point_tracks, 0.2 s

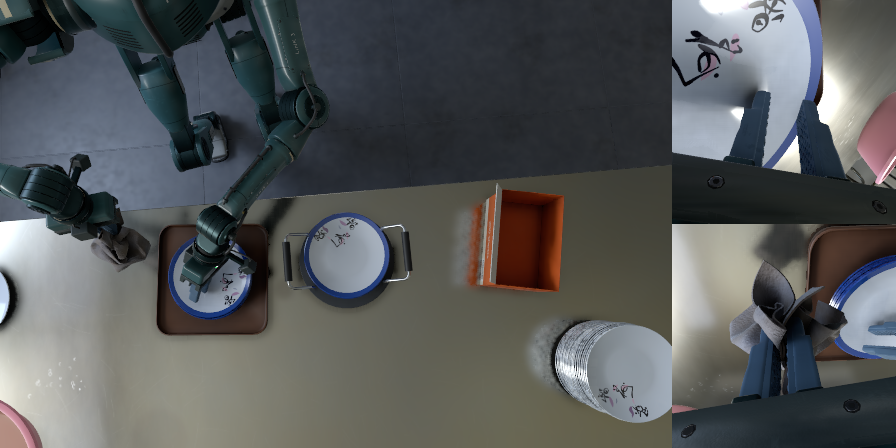R -448 10 1027, 4 30 95, 98 -21 2, 7. L -297 147 1135, -33 69 64, -38 52 -76, 23. Base. Camera 2000, -2 -13 -99
0: (75.1, 208.0, 0.913)
1: (99.9, 229.6, 1.027)
2: (113.5, 226.7, 1.027)
10: (207.7, 254.4, 1.058)
11: (192.1, 296.8, 1.119)
12: (203.5, 284.6, 1.152)
base: (0.000, 0.000, 0.000)

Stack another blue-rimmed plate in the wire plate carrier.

0: (75.2, 208.2, 0.913)
1: (100.3, 229.7, 1.027)
2: (113.4, 226.9, 1.028)
10: (212.5, 248.4, 1.063)
11: (196.8, 291.0, 1.124)
12: (208.4, 278.5, 1.157)
